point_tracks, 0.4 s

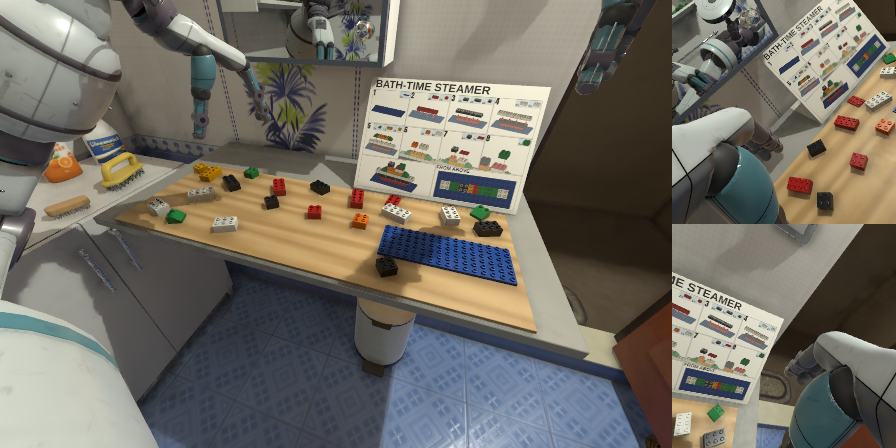R 352 -208 360, 0 79 61, 64 -47 61, 119, tips 21 -14 152, 30 130 154, 6 130 155. L -201 -203 517, 0 79 61, -64 47 -61, 119, tips 21 13 152, 30 -130 154, 6 -130 154. Base. Head 40 38. Camera 388, 0 -79 -61
0: (658.5, -55.3, 0.286)
1: (589.7, 77.9, 0.318)
2: (594.3, 65.5, 0.402)
3: (0.021, -0.014, 0.152)
4: (0.030, 0.130, 0.154)
5: (0.006, 0.130, 0.155)
10: (215.8, 46.4, 0.443)
11: (199.1, 128.8, 0.475)
12: (261.4, 112.2, 0.559)
13: (0.021, 0.013, 0.152)
14: (0.030, -0.130, 0.154)
15: (0.006, -0.130, 0.154)
base: (0.000, 0.000, 0.000)
head: (0.693, 0.660)

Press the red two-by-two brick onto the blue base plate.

base: (-0.002, -0.003, 0.018)
